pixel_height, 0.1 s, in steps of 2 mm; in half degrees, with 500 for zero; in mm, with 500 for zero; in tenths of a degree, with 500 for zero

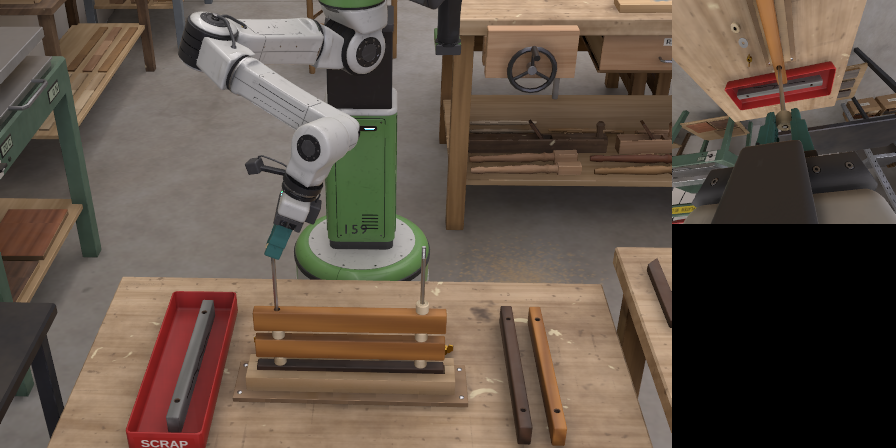R -130 903 1383, -39 92 2, -5 0 -100, 21. Base. Camera 1967, -1 53 85, 100 2 0

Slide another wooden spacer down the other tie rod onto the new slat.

R275264512500500500479 B500500500
